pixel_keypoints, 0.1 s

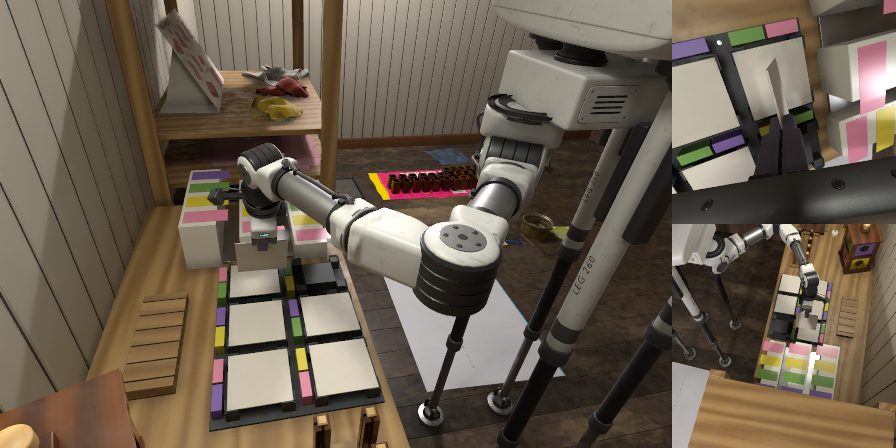R -155 42 841, -14 62 77, -18 -78 60, 1. Base. Camera 659, 4 -83 -55

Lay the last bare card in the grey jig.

R455476522451527531451518525 B500500500
